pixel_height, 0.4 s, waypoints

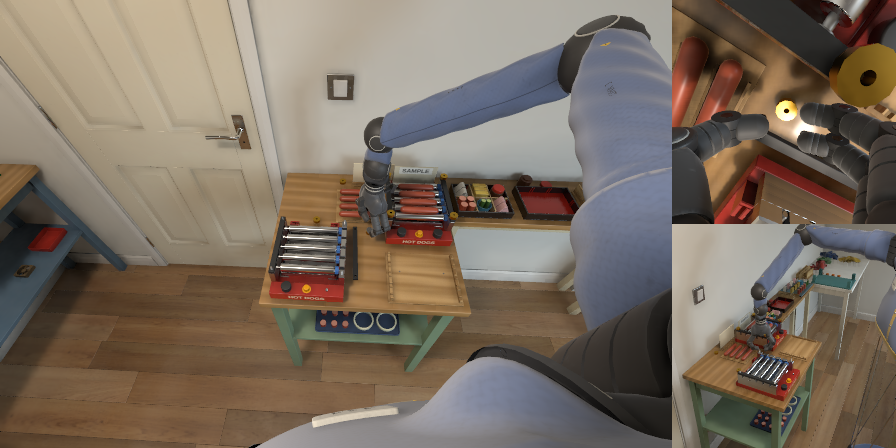R 113 825 660, 0 100 0, 45 0 -89, 27, tips 0 -26 159, 15 24 160, -15 24 160. Base. Head -19 51. Camera 868, 0 78 63, 100 0 0

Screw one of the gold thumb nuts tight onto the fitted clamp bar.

R368231003500500500499t500500500i500500500m500500500 B500500500
